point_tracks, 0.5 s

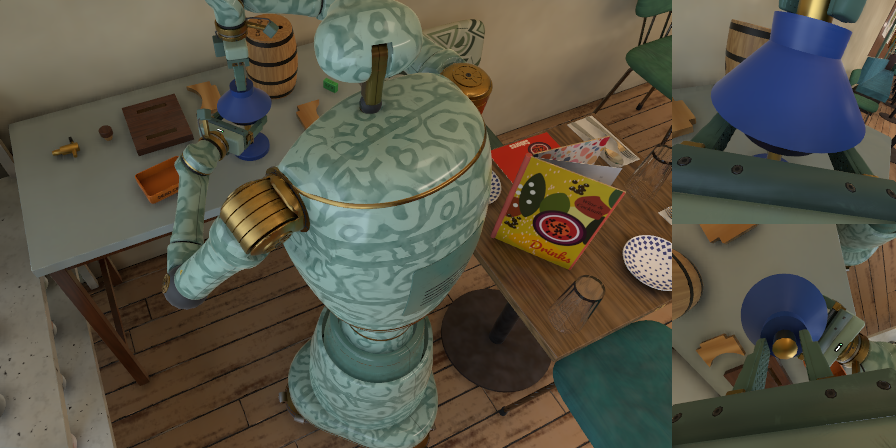R -225 -339 1244, -2 60 80, 24 78 -58, 36. L -225 -275 1329, 44 -67 60, 89 37 -25, 90. Base. Camera 1850, 2 -59 -81
0: (232.1, 32.9, 1.148)
1: (237.3, 70.9, 1.260)
2: (240.6, 85.8, 1.228)
10: (217.3, 140.7, 1.258)
11: (263.8, 120.1, 1.315)
12: (226.4, 106.2, 1.343)
base: (0.000, 0.000, 0.000)

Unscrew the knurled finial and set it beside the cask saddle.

0: (232.0, 32.9, 1.147)
1: (240.3, 70.6, 1.260)
2: (237.0, 85.9, 1.226)
10: (217.4, 140.8, 1.257)
11: (262.3, 119.4, 1.316)
12: (228.4, 106.8, 1.341)
